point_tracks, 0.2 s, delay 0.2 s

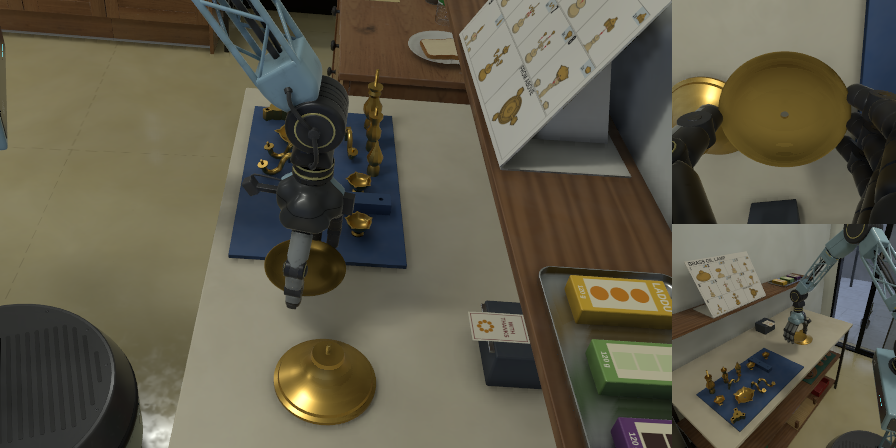R -49 61 1133, -9 75 65, 21 -62 75, 124, tips 0 -74 176, 30 66 178, 0 73 178, -30 70 178. Camera 906, 8 -76 -65
0: (309.2, 203.5, 1.055)
1: (293.0, 292.8, 1.079)
2: (314.8, 232.8, 1.188)
3: (0.000, -0.074, 0.176)
4: (0.030, 0.066, 0.178)
5: (0.000, 0.073, 0.178)
6: (-0.030, 0.070, 0.178)

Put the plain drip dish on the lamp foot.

0: (325.9, 247.0, 0.972)
1: (302.7, 337.1, 1.002)
2: (334.3, 278.3, 1.097)
3: (0.000, -0.037, 0.175)
4: (0.030, 0.048, 0.179)
5: (0.000, 0.055, 0.180)
6: (-0.030, 0.051, 0.179)
